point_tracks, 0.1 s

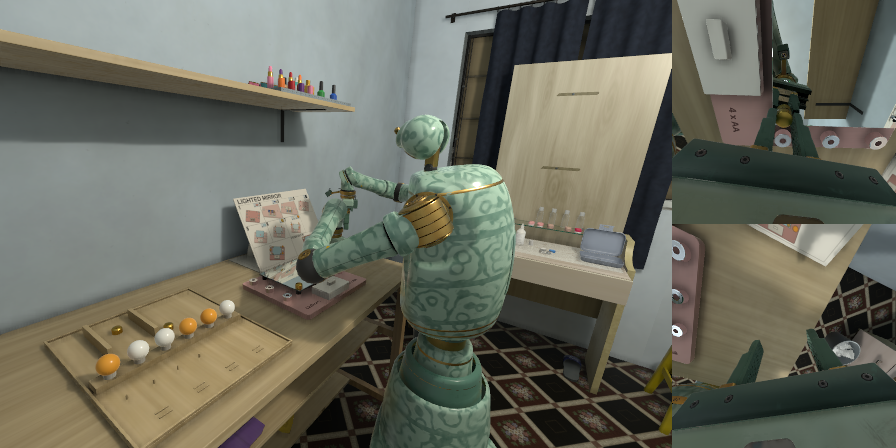R 44 2 1381, -5 96 26, 0 -26 96, 62. L -17 158 1129, -5 97 26, -67 -22 70, 21. Base. Camera 500, 5 -97 -26
0: (346.5, 196.8, 1.350)
1: (345.2, 226.1, 1.342)
2: (344.6, 221.2, 1.421)
10: (331.9, 234.9, 1.098)
11: (326.5, 264.8, 1.143)
12: (334.1, 268.5, 1.114)
base: (0.000, 0.000, 0.000)

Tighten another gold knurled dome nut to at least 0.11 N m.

0: (346.4, 196.8, 1.350)
1: (345.2, 226.1, 1.342)
2: (344.5, 221.2, 1.421)
10: (331.8, 234.7, 1.098)
11: (328.7, 264.6, 1.145)
12: (331.7, 268.3, 1.113)
